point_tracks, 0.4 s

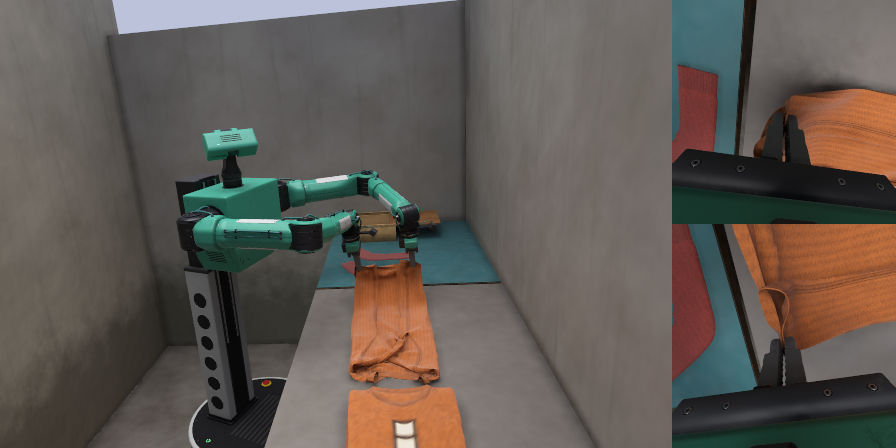R 91 168 1918, 23 90 37, -9 40 -91, 5. L 301 154 1897, 15 91 39, -8 40 -91, 4. Base. Camera 840, -8 -96 -28
0: (351.2, 238.7, 1.874)
1: (358.1, 264.0, 1.930)
2: (357.8, 267.0, 1.907)
10: (409.0, 234.7, 1.850)
11: (412.0, 263.8, 1.886)
12: (411.6, 260.8, 1.908)
base: (0.000, 0.000, 0.000)

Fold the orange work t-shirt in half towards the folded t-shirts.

0: (350.6, 233.2, 1.825)
1: (357.6, 258.5, 1.886)
2: (357.4, 261.3, 1.868)
10: (410.4, 229.0, 1.802)
11: (413.3, 257.7, 1.847)
12: (412.9, 254.9, 1.865)
